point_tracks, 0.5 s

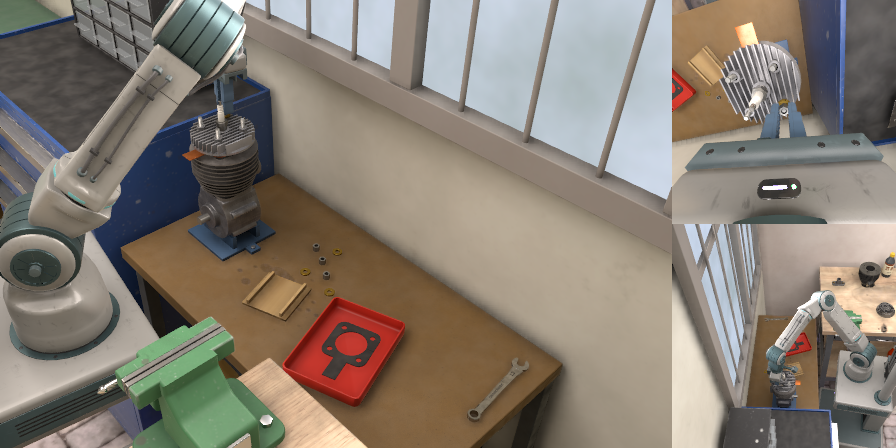R -213 -228 1361, -3 79 62, -56 -52 64, 12. Base. Camera 943, 2 -79 -61
0: (219.6, 45.5, 1.287)
1: (227.8, 107.7, 1.351)
2: (220.2, 100.8, 1.371)
base: (0.000, 0.000, 0.000)

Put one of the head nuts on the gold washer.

0: (219.2, 46.1, 1.288)
1: (220.8, 107.0, 1.354)
2: (227.1, 102.7, 1.368)
